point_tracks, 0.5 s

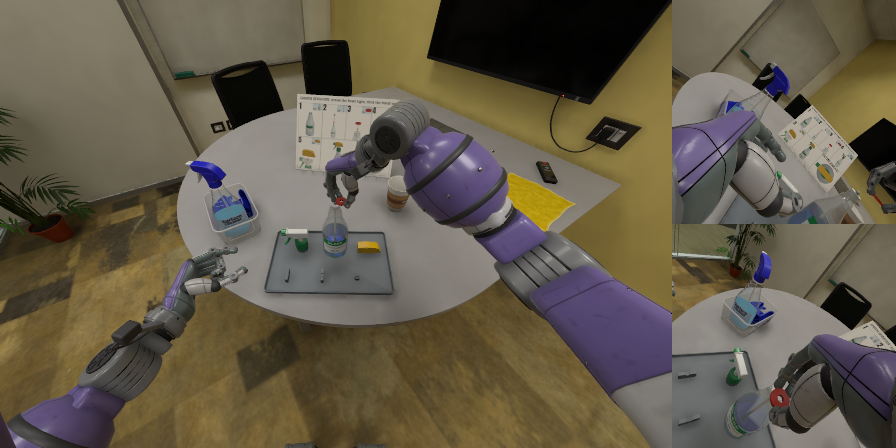R 13 -58 524, 1 67 74, -69 -53 49, 20, tips 15 29 124, 24 64 125, 6 63 126, -10 42 57. L -213 78 474, 82 -32 48, 56 62 -55, 28, tips 15 -17 124, 15 -76 125, 6 -44 74, -10 -40 66. Base. Head 0 48. Camera 590, 0 -67 -74
0: (341.5, 151.5, 0.435)
1: (346.8, 202.4, 0.514)
2: (334.9, 194.3, 0.533)
3: (0.015, 0.029, 0.124)
4: (0.024, 0.064, 0.125)
5: (0.006, 0.063, 0.126)
6: (-0.010, 0.042, 0.057)
10: (168.0, 285.5, 0.417)
11: (238.2, 268.2, 0.461)
12: (231.2, 252.3, 0.488)
13: (0.015, -0.017, 0.124)
14: (0.015, -0.076, 0.125)
15: (0.006, -0.044, 0.074)
16: (-0.010, -0.040, 0.066)
base: (0.000, 0.000, 0.000)
head: (0.000, 0.838)

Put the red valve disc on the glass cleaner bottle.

0: (334.2, 149.7, 0.457)
1: (337.9, 197.0, 0.541)
2: (330.8, 192.1, 0.553)
3: (0.016, 0.036, 0.123)
4: (0.024, 0.061, 0.125)
5: (0.006, 0.059, 0.124)
10: (168.0, 285.5, 0.417)
11: (238.2, 268.1, 0.461)
12: (231.1, 252.2, 0.488)
15: (0.006, -0.043, 0.074)
